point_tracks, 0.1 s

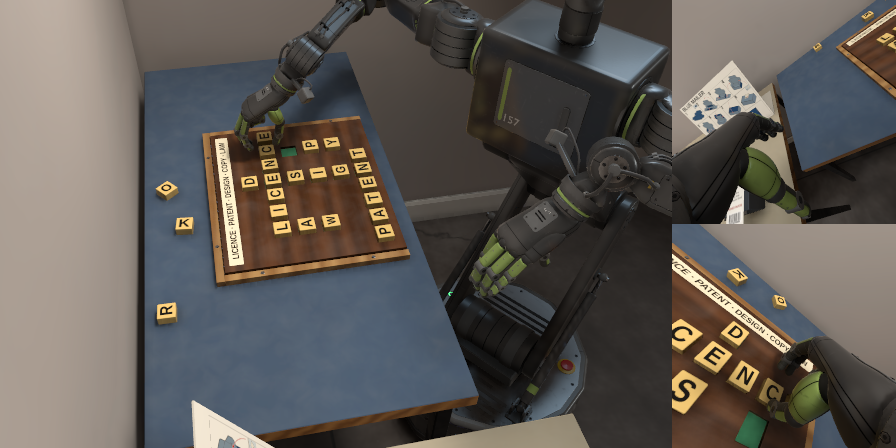R -164 -184 1534, -1 70 71, -97 15 -16, 42, tips 15 18 124, 24 75 125, 7 76 125, -10 42 59, -22 40 53. L 268 69 1052, -1 71 70, 95 -22 24, 96, tips 15 12 123, 21 -106 124, 4 -106 125, -13 -107 122, -28 -104 102. Base. Camera 1016, 0 -70 -71
0: (257.7, 95.9, 1.449)
1: (275.5, 138.9, 1.539)
2: (247.8, 142.6, 1.529)
3: (0.015, 0.018, 0.124)
4: (0.024, 0.075, 0.125)
5: (0.007, 0.076, 0.125)
6: (-0.010, 0.042, 0.059)
7: (-0.022, 0.040, 0.053)
10: (526.5, 211.8, 0.968)
11: (543.2, 259.6, 1.066)
12: (476.1, 277.2, 1.039)
13: (0.015, 0.012, 0.123)
14: (0.021, -0.106, 0.124)
15: (0.004, -0.106, 0.125)
16: (-0.013, -0.107, 0.122)
17: (-0.028, -0.104, 0.102)
base: (0.000, 0.000, 0.000)

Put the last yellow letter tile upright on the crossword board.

0: (238.1, 96.0, 1.427)
1: (257.2, 138.5, 1.520)
2: (229.3, 144.5, 1.505)
3: (0.015, 0.017, 0.124)
4: (0.024, 0.076, 0.125)
6: (-0.010, 0.040, 0.064)
7: (-0.022, 0.040, 0.057)
